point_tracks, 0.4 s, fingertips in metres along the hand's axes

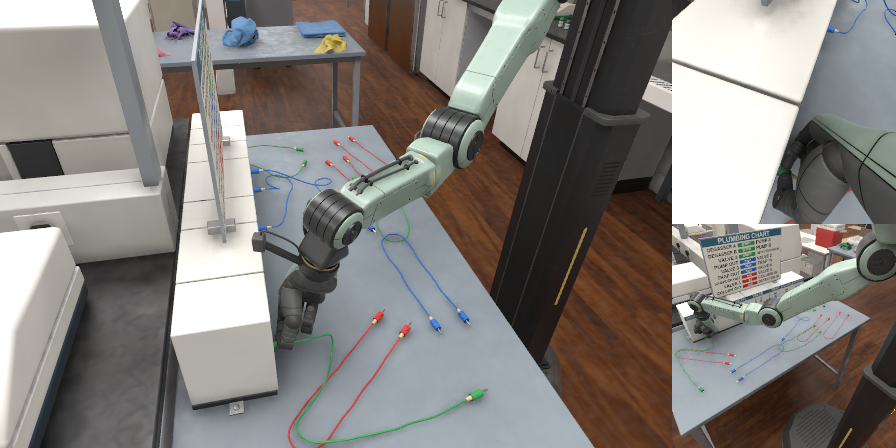R -93 212 779, -23 97 -4, -14 1 99, 0, tips 21 43 128, 24 67 131, 8 54 76, -13 52 67. Base. Camera 680, 0 -81 -58
0: (296.7, 278.9, 0.784)
1: (280.4, 349.5, 0.769)
2: (280.1, 346.4, 0.789)
3 thumb: (0.021, 0.043, 0.128)
4 index: (0.024, 0.067, 0.131)
5 middle: (0.008, 0.054, 0.076)
6 ring: (-0.013, 0.052, 0.067)
base: (0.000, 0.000, 0.000)

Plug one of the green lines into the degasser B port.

0: (296.3, 278.1, 0.784)
1: (279.9, 348.6, 0.769)
2: (279.6, 345.6, 0.789)
3 thumb: (0.021, 0.042, 0.128)
4 index: (0.024, 0.068, 0.131)
base: (0.000, 0.000, -0.001)
